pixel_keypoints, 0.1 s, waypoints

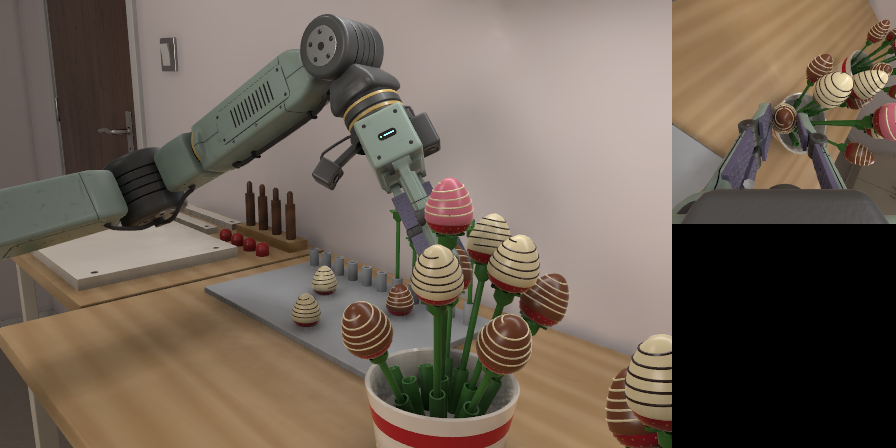R 105 27 639, 40 88 -27, -17 -21 -96, 31. Base. Camera 358, -1 -97 -24

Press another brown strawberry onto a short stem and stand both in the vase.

R555384498605548514605530485 B499500500
